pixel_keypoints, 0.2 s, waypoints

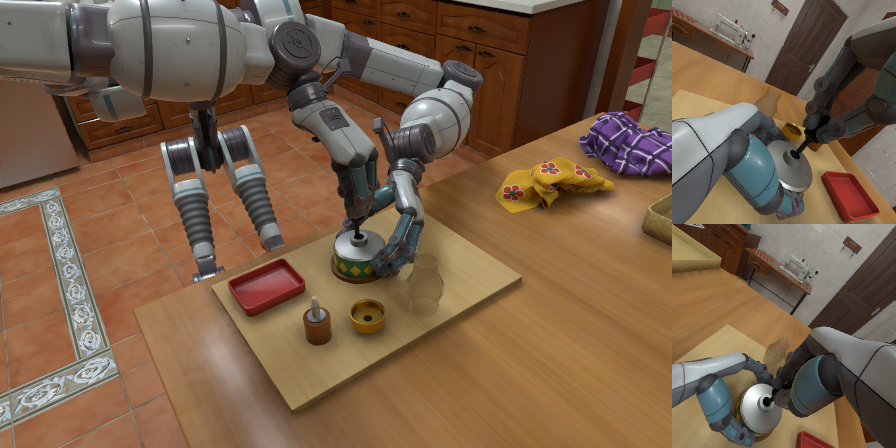R 30 -33 795, 11 84 52, 53 39 -75, 0, tips 21 47 153, 34 67 155, 9 68 154. L 47 41 852, -70 70 -11, -55 -44 71, 84, tips 22 -7 153, 30 -111 155, 6 -111 154. Base. Camera 1388, -7 -82 -57

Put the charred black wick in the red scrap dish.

R495352474503453482511461477t500506499i499496499m500498499 L572463501511516495541552507t497483500i500511500m500507499 B500500500
